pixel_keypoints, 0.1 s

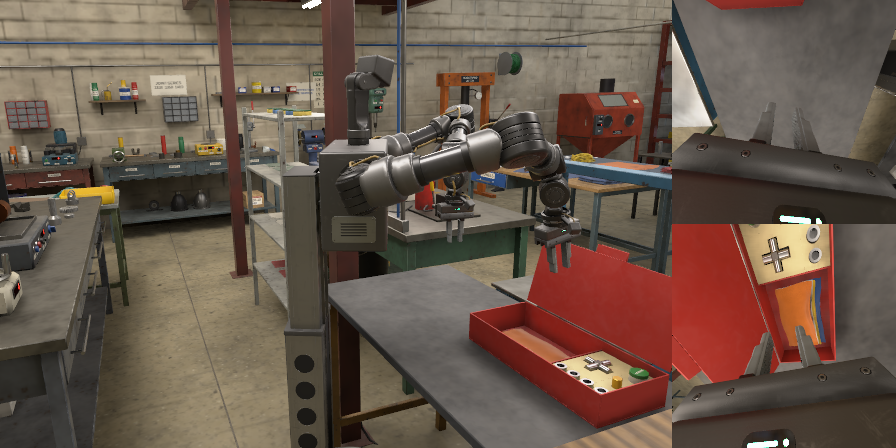R 595 110 1393, 20 93 31, -91 29 -28, 32. L 401 48 1768, 3 97 25, -99 6 -9, 24. Base. Camera 773, -3 -97 -25

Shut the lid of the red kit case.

R724489504737546504721556504 L618468500 B500500500
